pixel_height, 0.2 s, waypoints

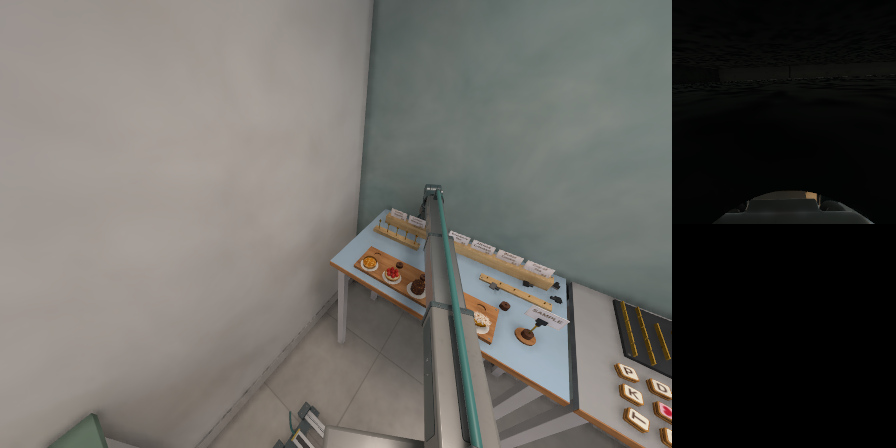R 485 768 968, 10 99 14, 79 0 -62, 47. Base. Camera 795, 0 62 78, 100 0 0

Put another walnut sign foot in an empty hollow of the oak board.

R423223026500500500475 B500500500
